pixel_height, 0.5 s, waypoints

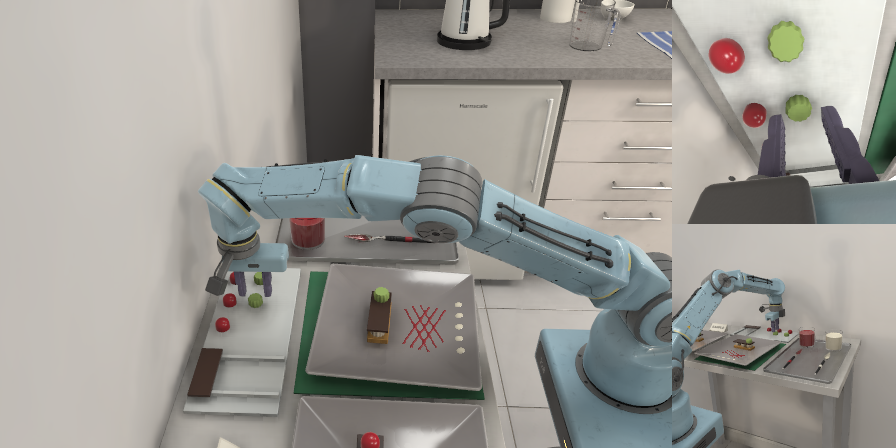R -170 688 780, 1 100 1, 100 -1 -5, 33. Camera 728, -1 58 82, 100 2 0

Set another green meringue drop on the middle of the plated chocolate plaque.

R247295021500500500500
